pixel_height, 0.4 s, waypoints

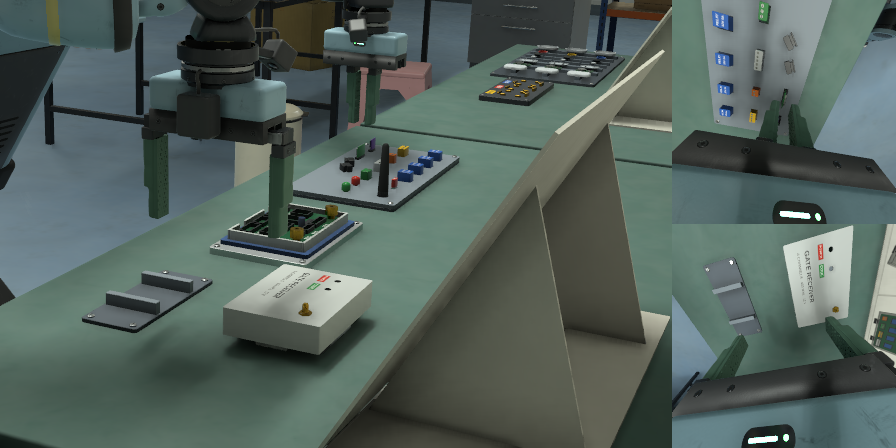R -93 298 959, 1 100 0, 92 -1 -38, 109. L 54 338 1602, 1 100 -1, -92 1 38, 15. Base. Camera 412, 1 30 95, 100 -5 0

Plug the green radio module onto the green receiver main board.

R216213114 L361129050501500500500 B500500500
